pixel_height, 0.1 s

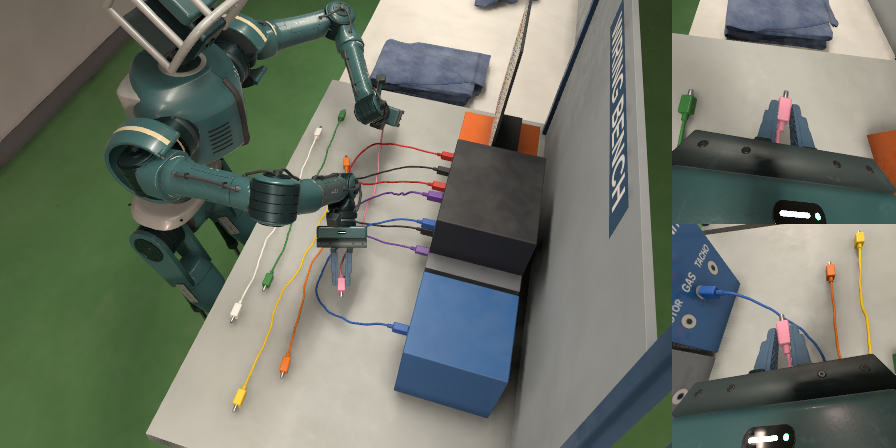R 41 1073 747, 1 63 -77, -100 1 -1, 17. L 188 1078 1335, 38 62 69, 88 0 -48, 17. Base. Camera 1166, 2 76 65, 100 -3 0

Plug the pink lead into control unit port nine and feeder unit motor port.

R331276106500500500484 L374110096501495500483 B500500500
